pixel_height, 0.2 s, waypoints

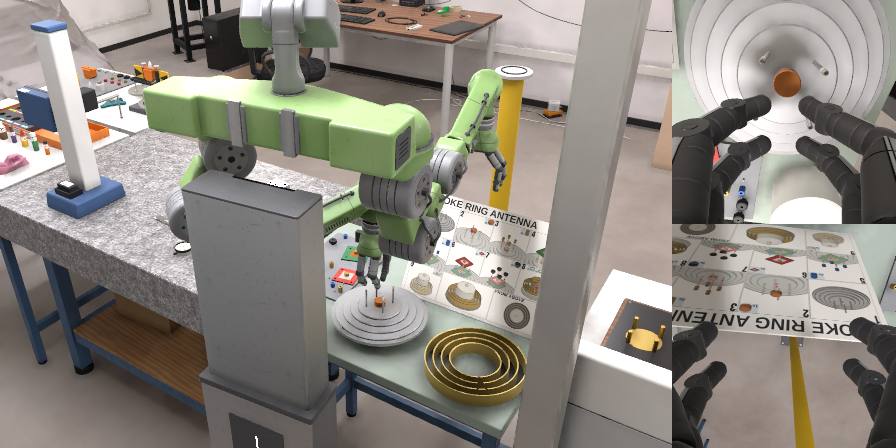R 353 795 1579, 0 100 0, -88 0 47, 100, tips 18 -58 146, 18 58 147, -18 58 147, -18 -58 147. L 77 998 1425, 0 100 0, -44 0 -90, 20, tips 19 18 147, 18 -18 147, -18 -18 147, -18 18 147. Base. Camera 1139, -1 50 86, 100 2 0

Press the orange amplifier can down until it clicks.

R475179344500500500501t500500501i500500500m500500500r500500500 L371277140500517500499t500501501i500500500m500500500r500500499 B500500500
